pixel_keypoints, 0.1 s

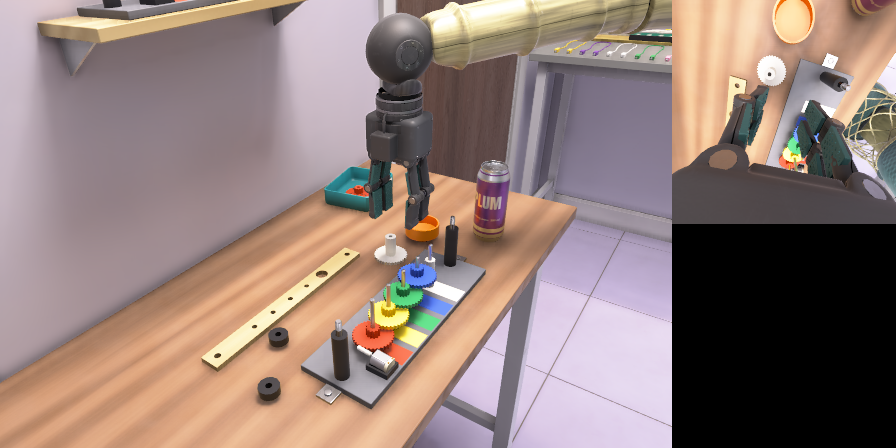R 95 -25 773, 6 87 50, 79 26 -55, 50. Camera 488, -6 -86 -50

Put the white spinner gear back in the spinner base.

R554373555537470551573487553
